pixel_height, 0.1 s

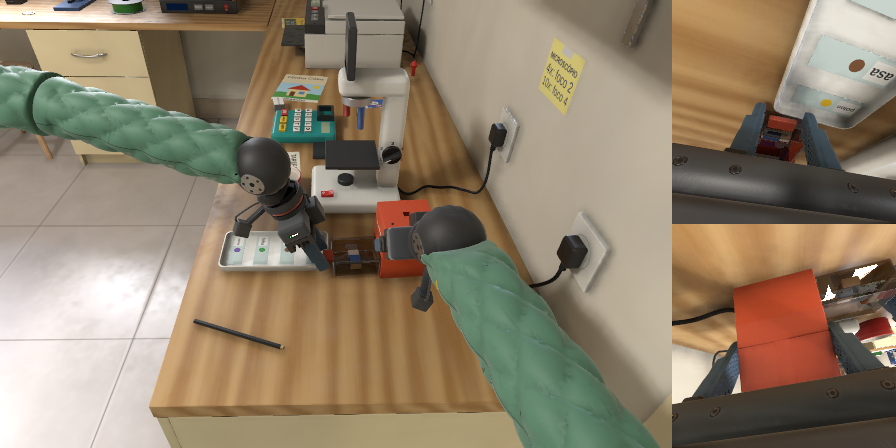R 133 509 568, -8 68 73, -99 0 -10, 90. L -16 550 583, 42 90 4, -10 0 100, 41. Camera 583, 1 64 77, 100 -2 0

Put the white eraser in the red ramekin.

R407242074500500500490 L321251037
